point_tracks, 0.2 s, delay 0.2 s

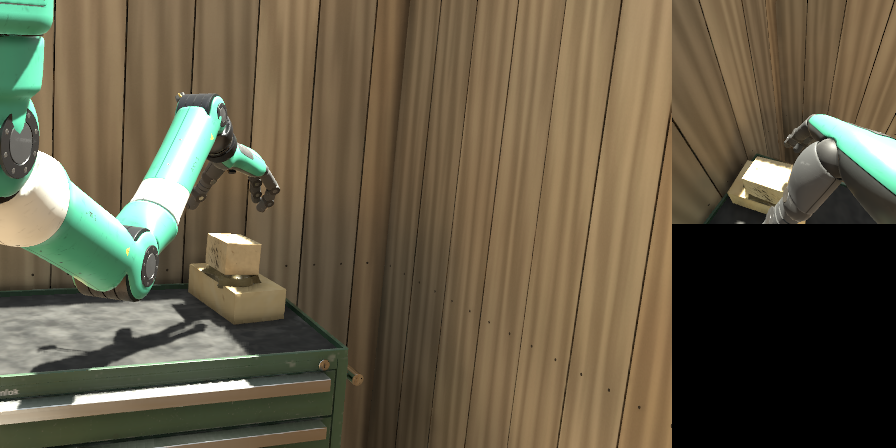R -211 -46 1756, -35 69 64, 85 -6 52, 119, tips 21 -13 152, 30 127 154, 6 129 154. Camera 582, 8 -97 -21
0: (243.8, 153.8, 1.680)
1: (193.2, 200.9, 1.720)
2: (258.4, 197.7, 1.793)
3: (0.021, -0.013, 0.152)
4: (0.030, 0.127, 0.154)
5: (0.006, 0.129, 0.154)

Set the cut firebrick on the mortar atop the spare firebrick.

0: (241.4, 150.1, 1.670)
1: (190.2, 197.6, 1.708)
2: (255.7, 195.0, 1.782)
4: (0.030, 0.128, 0.154)
